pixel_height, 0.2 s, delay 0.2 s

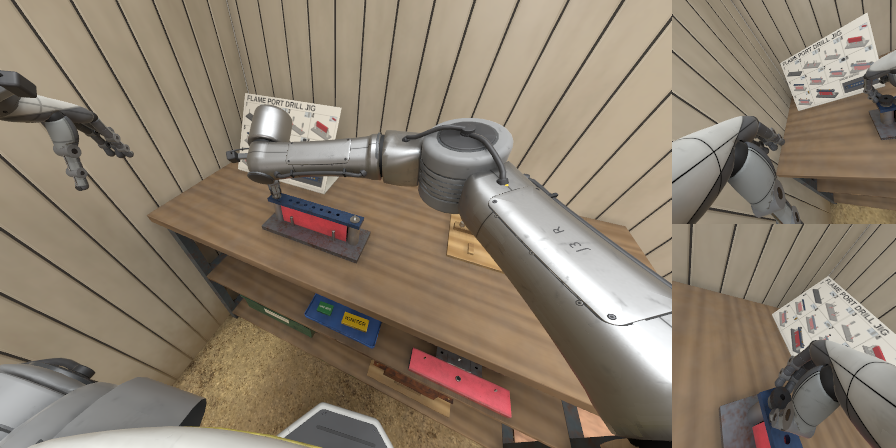R -177 383 541, 0 100 -2, -32 2 95, 29, tips 15 26 134, 26 71 136, 7 72 136, -11 47 60. L -456 227 400, 0 100 0, 12 0 -99, 104, tips 9 10 133, 25 -112 135, 6 -113 135, -11 -113 131. Base. Camera 511, 0 70 72, 100 0 0

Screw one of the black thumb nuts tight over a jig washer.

R277190129500499500509t499498500i500507499m500506500r500496510 B500500500
